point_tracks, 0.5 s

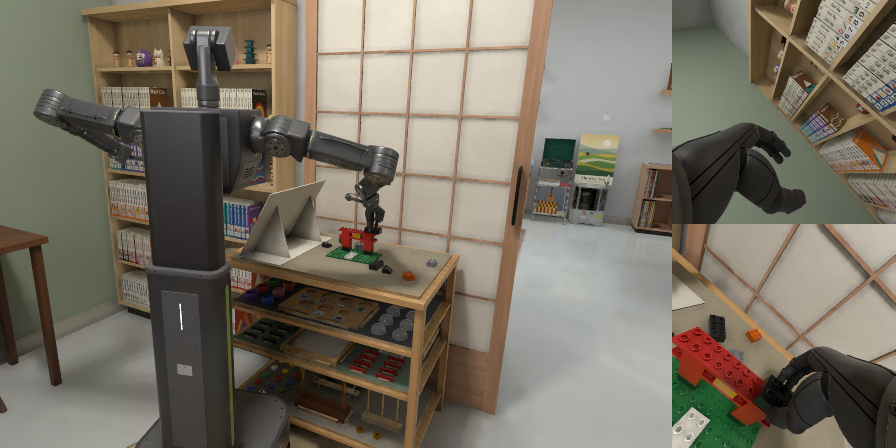R 140 15 1717, -3 97 26, 46 -22 86, 26, tips 12 20 104, 20 58 105, 5 58 105, -9 35 47, -18 35 43. L -886 -259 1802, -36 52 78, 32 85 -42, 41, tips 13 -12 104, 20 -66 105, 5 -66 105, -8 -33 55, -18 -33 50. Base. Camera 578, 3 -97 -25
0: (372.1, 197.1, 1.686)
1: (368.2, 228.2, 1.697)
2: (372.7, 225.6, 1.736)
3: (0.012, 0.020, 0.104)
4: (0.020, 0.058, 0.105)
5: (0.005, 0.058, 0.105)
6: (-0.009, 0.035, 0.047)
7: (-0.018, 0.035, 0.043)
10: (120.7, 141.4, 1.708)
11: (122.3, 166.4, 1.789)
12: (120.7, 154.8, 1.815)
13: (0.013, -0.012, 0.104)
14: (0.020, -0.066, 0.105)
15: (0.005, -0.066, 0.105)
16: (-0.008, -0.033, 0.055)
17: (-0.018, -0.033, 0.050)
base: (0.000, 0.000, 0.000)

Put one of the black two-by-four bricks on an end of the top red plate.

0: (371.9, 200.0, 1.688)
1: (368.7, 230.6, 1.705)
2: (371.7, 228.8, 1.732)
3: (0.015, 0.047, 0.095)
4: (0.018, 0.044, 0.101)
5: (0.005, 0.047, 0.101)
10: (120.6, 141.4, 1.709)
11: (122.2, 166.5, 1.789)
12: (120.6, 154.8, 1.815)
17: (-0.017, -0.032, 0.050)
